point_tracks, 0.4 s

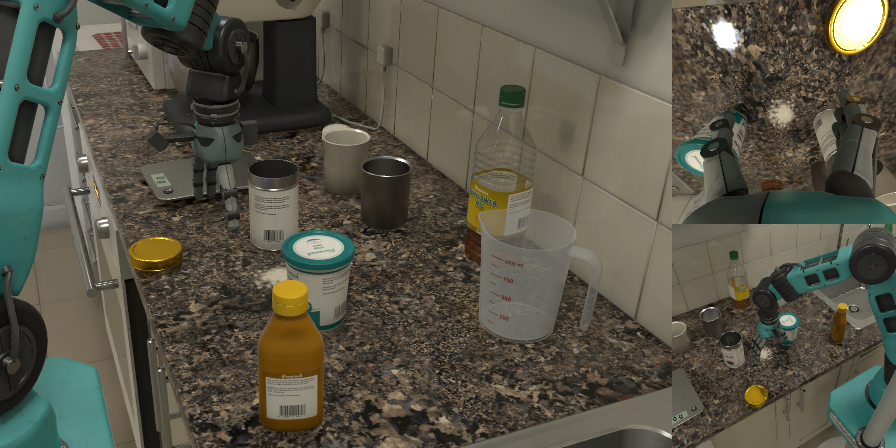R -160 -28 1118, -1 89 45, -37 -42 83, 106, tips 0 -61 122, 19 60 123, 0 60 123, -19 60 123. Camera 611, 2 -89 -45
0: (216.1, 121.5, 1.064)
1: (232.6, 222.1, 1.066)
2: (209.6, 185.9, 1.170)
3: (0.000, -0.061, 0.122)
4: (0.019, 0.060, 0.123)
5: (0.000, 0.060, 0.123)
6: (-0.019, 0.060, 0.123)

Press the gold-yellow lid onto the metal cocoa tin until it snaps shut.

0: (166.5, 127.3, 1.119)
1: (182.1, 222.9, 1.121)
2: (164.4, 188.0, 1.225)
4: (0.019, 0.061, 0.123)
5: (0.000, 0.061, 0.123)
6: (-0.019, 0.061, 0.123)
